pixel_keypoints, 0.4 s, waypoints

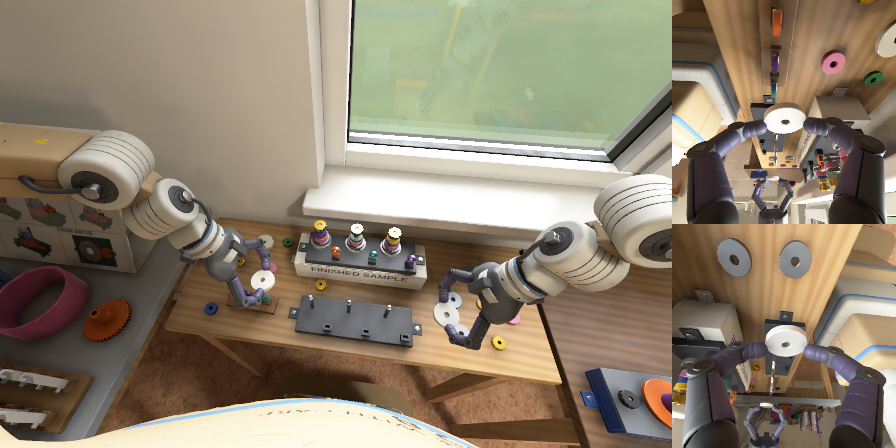R 197 166 498, -40 54 74, -5 79 -61, 38, tips 0 -26 130, 0 29 131. L -139 114 533, 41 57 72, 4 -79 61, 38, tips 0 29 131, 0 -26 130. Base. Camera 585, 0 -61 -79

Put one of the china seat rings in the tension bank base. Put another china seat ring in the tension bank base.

R605591499562602504558633526t500511494i500482492 L430560470467583474467614490t500479488i500530483 B500500500
